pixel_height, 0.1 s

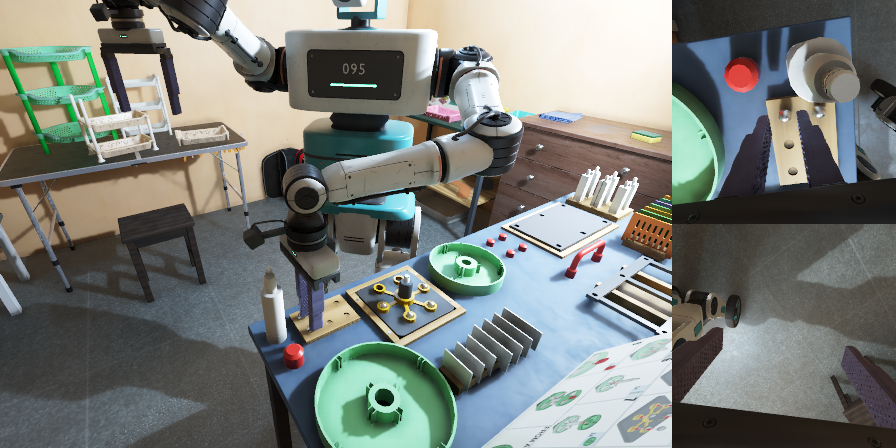R -446 175 856, 0 100 0, -98 0 21, 128. L -47 469 465, 0 100 0, -52 0 85, 28. Base. Camera 517, 0 50 86, 100 0 0

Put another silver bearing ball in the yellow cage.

R149107341 L310322031500500500500 B500500500
